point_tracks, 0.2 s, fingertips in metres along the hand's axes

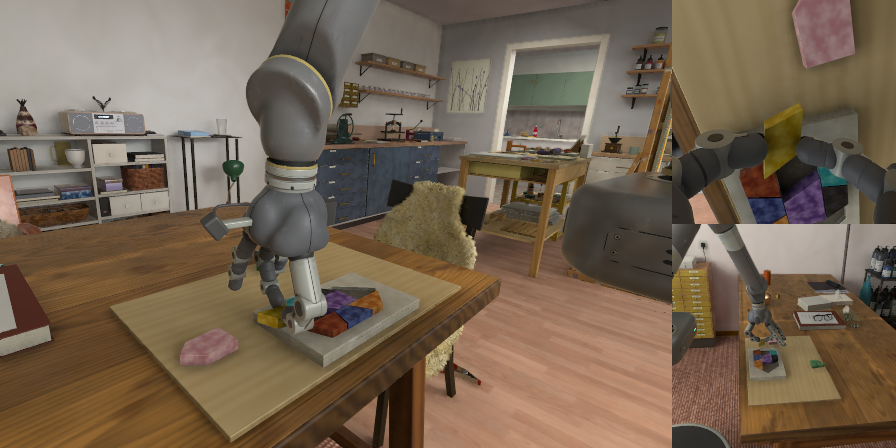R -72 117 496, -11 93 36, -54 -36 76, 21, tips 0 -25 158, 30 101 173, 0 20 160, -30 106 172. Camera 1070, 4 -96 -27
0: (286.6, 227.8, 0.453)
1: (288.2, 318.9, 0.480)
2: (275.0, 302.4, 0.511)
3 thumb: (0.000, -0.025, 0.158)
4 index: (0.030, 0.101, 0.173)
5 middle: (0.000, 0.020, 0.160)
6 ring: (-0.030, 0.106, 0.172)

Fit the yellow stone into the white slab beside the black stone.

0: (309.5, 215.6, 0.501)
1: (307.7, 296.7, 0.533)
2: (297.9, 288.1, 0.553)
3 thumb: (0.000, -0.022, 0.156)
4 index: (0.030, 0.100, 0.173)
5 middle: (0.000, 0.015, 0.158)
6 ring: (-0.030, 0.111, 0.168)
